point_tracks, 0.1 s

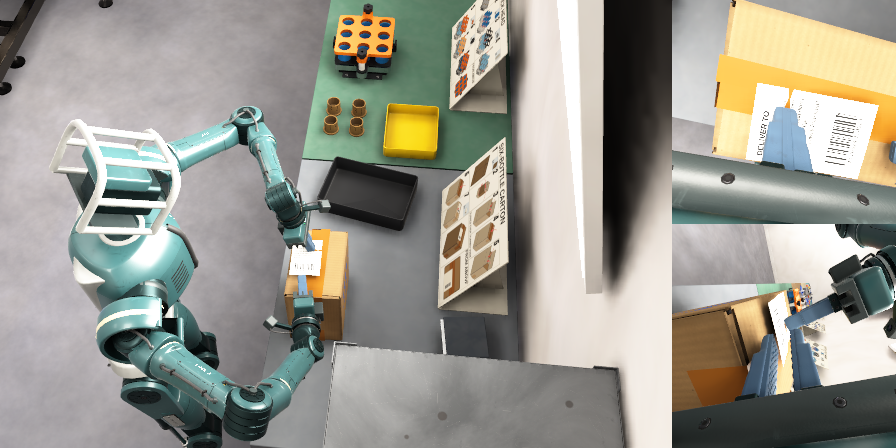R -83 146 1869, -9 -69 72, -3 -72 -69, 14. L -67 57 1947, 31 58 76, -9 81 -58, 0. Base. Camera 2703, -2 -59 -81
0: (304.1, 320.2, 1.783)
1: (301.7, 286.8, 1.881)
2: (300.9, 277.7, 1.857)
10: (292.7, 218.1, 1.856)
11: (308.6, 248.5, 1.941)
12: (309.4, 242.0, 1.953)
base: (0.000, 0.000, 0.000)

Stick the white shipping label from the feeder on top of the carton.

0: (303.6, 328.7, 1.761)
1: (301.1, 294.5, 1.859)
2: (300.3, 285.3, 1.835)
10: (293.5, 220.2, 1.863)
11: (308.8, 250.4, 1.948)
12: (309.6, 243.9, 1.960)
